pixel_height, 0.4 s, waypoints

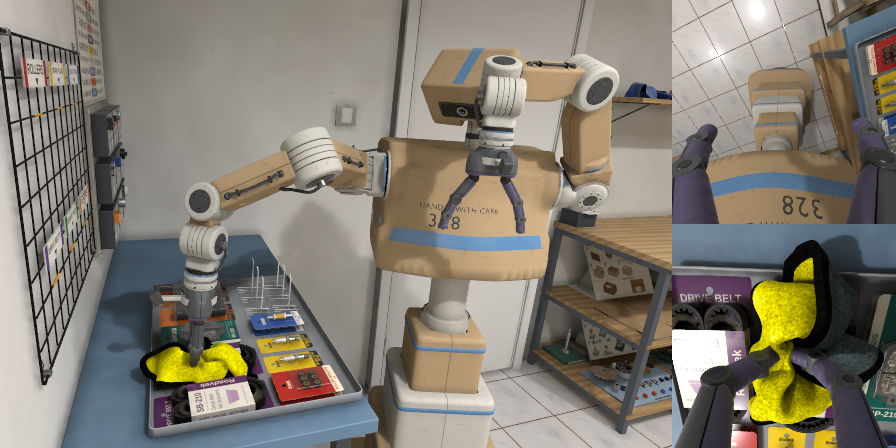R -242 513 780, -8 99 -7, -35 4 94, 4, tips 0 -10 145, 0 11 146. L 295 227 841, 0 100 0, -100 0 -1, 126, tips 0 75 146, 0 -74 147. Base. Camera 566, 2 28 96, 100 -7 0

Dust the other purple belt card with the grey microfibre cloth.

R207356051500500500496t500525486i500465477 L481223339 B500500500
